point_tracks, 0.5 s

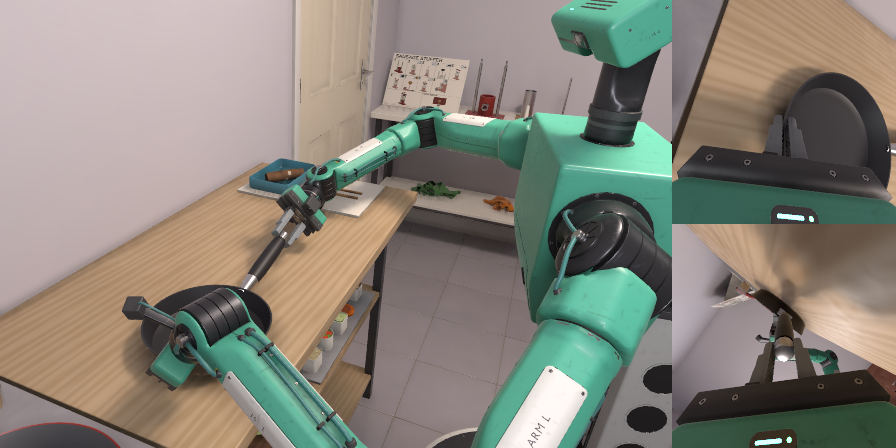R -115 27 1089, -38 60 -70, 63 73 29, 26. L -264 217 789, -52 44 73, 38 -65 66, 6. Base. Camera 588, 5 -89 -45
0: (305.4, 203.5, 1.173)
1: (275.1, 227.7, 1.082)
2: (289.0, 242.9, 1.095)
10: (190.7, 340.5, 0.701)
11: (171.9, 354.2, 0.798)
12: (162.0, 367.9, 0.781)
base: (0.000, 0.000, 0.000)

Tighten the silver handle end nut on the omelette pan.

0: (305.1, 203.5, 1.172)
1: (282.7, 226.2, 1.069)
2: (281.3, 244.2, 1.107)
10: (190.6, 340.3, 0.702)
11: (170.9, 355.6, 0.796)
12: (163.3, 366.2, 0.783)
